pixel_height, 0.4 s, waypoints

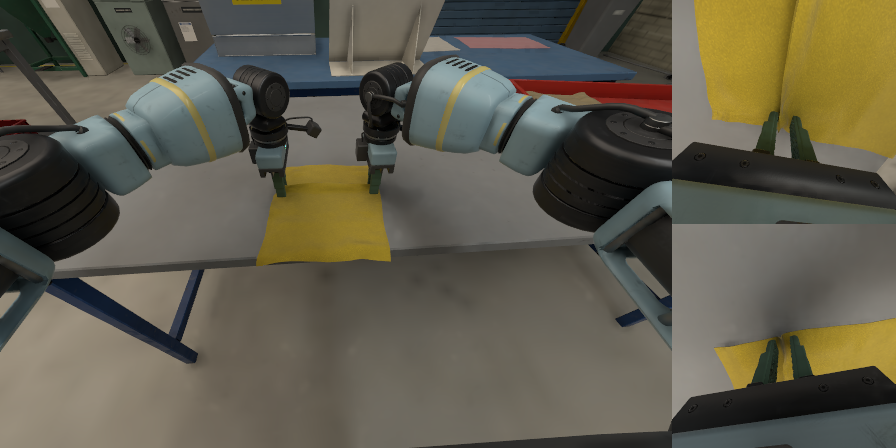R 87 360 447, 1 100 1, 6 1 -100, 18. L -126 360 436, -1 100 1, 5 1 -100, 18. Base. Head -3 48. Camera 374, 0 74 67, 100 0 0

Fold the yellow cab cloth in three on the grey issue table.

R373186011500500500494 L281189012499500500494 B500500500
